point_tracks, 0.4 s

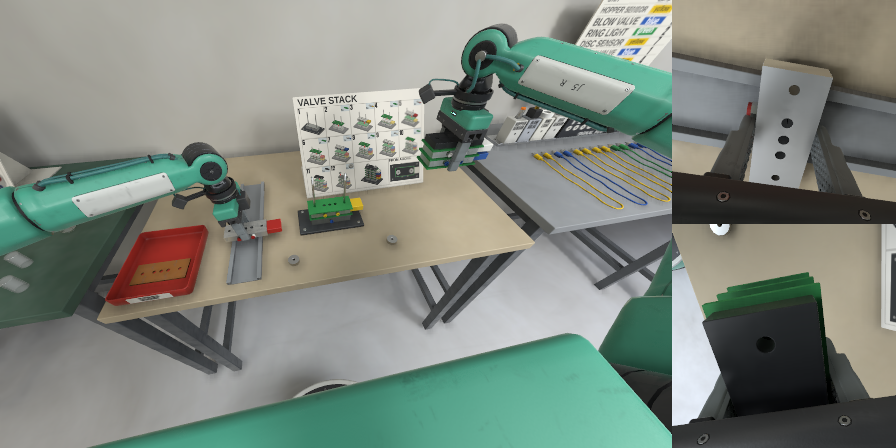R 267 -159 546, 0 68 73, -19 -72 67, 56. L -251 13 623, 10 66 74, -22 -71 67, 46. Base. Camera 498, 0 -68 -73
0: (466.2, 104.6, 0.459)
1: (453.6, 166.0, 0.521)
2: (437.3, 149.7, 0.571)
10: (223.9, 194.9, 0.534)
11: (244.7, 219.3, 0.645)
12: (243.5, 236.7, 0.601)
base: (0.000, 0.000, 0.000)

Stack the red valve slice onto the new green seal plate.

0: (466.7, 103.4, 0.456)
1: (452.9, 164.0, 0.521)
2: (438.8, 149.8, 0.566)
10: (222.7, 166.3, 0.487)
11: (245.3, 199.2, 0.595)
12: (244.0, 213.7, 0.558)
